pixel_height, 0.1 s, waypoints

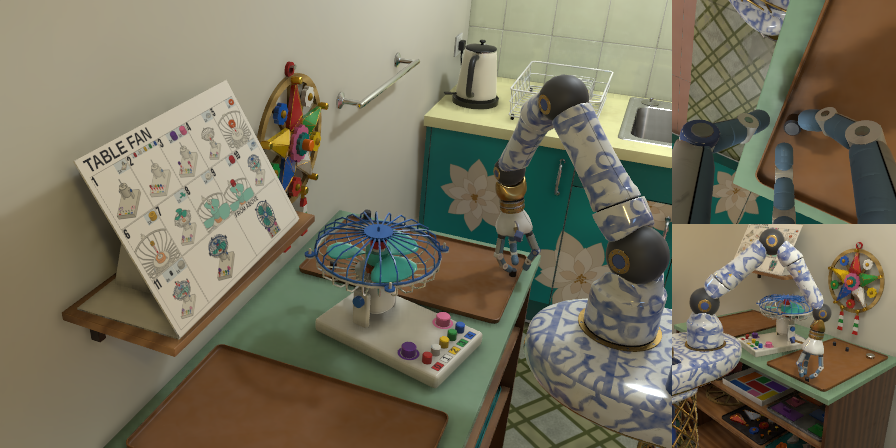R 477 966 1598, 18 98 -12, -81 21 55, 30, tips 0 -23 146, 20 12 146, -20 12 146. Base. Camera 1007, 1 47 88, 100 -2 0

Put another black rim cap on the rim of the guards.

R516268027501501500500t500501500i500500500m500500500 B500500500
